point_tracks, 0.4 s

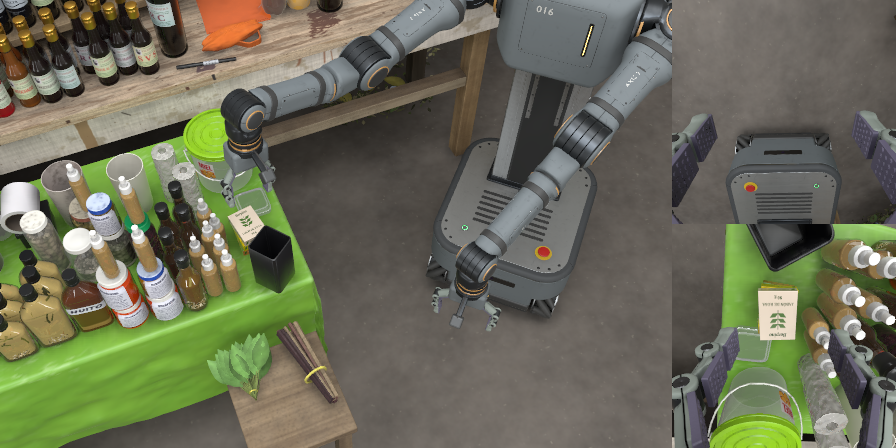R -183 -66 1585, -4 63 77, -85 39 -36, 75. L 282 209 1681, 2 58 81, -92 -31 25, 106. Camera 2056, -3 -58 -81
0: (245.0, 150.8, 1.492)
1: (267.8, 182.9, 1.602)
2: (227.4, 199.8, 1.567)
10: (468.7, 289.2, 1.584)
11: (435.1, 307.4, 1.697)
12: (489.5, 326.7, 1.666)

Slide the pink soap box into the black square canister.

0: (247.9, 166.4, 1.530)
1: (270.0, 196.6, 1.640)
2: (230.6, 213.4, 1.606)
10: (466.4, 300.6, 1.622)
11: (433.8, 317.6, 1.735)
12: (487.0, 336.6, 1.704)
